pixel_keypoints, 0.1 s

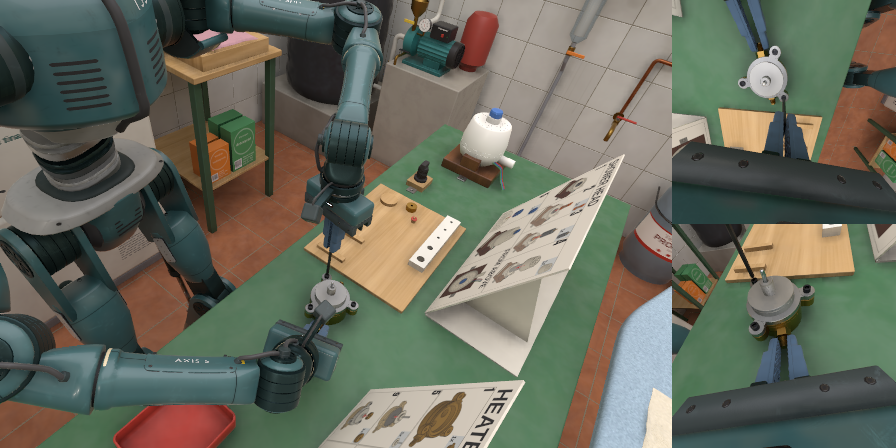R -32 190 724, 20 -6 98, 93 32 -17, 11. L -7 34 725, -11 72 69, -71 -54 45, 4. Base. Camera 652, 12 -72 -68

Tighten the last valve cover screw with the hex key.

R462694500476654499486659502 L503452504491525500500532507
